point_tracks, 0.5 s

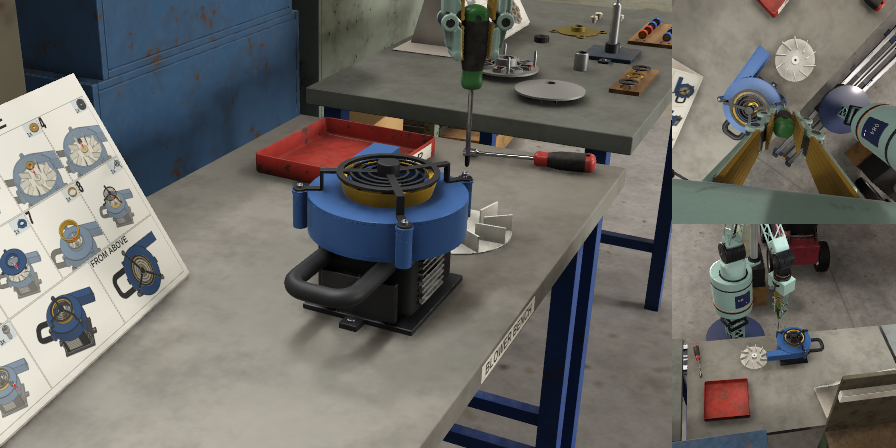R 166 -225 1202, -1 92 40, 100 -3 8, 30. Base. Camera 603, 0 -92 -40
0: (479.4, -66.2, 1.154)
1: (452.6, 36.9, 1.200)
2: (493.6, 36.3, 1.204)
base: (0.000, 0.000, 0.000)

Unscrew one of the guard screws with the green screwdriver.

0: (478.7, -56.7, 1.158)
1: (464.2, 44.8, 1.209)
2: (480.9, 45.8, 1.204)
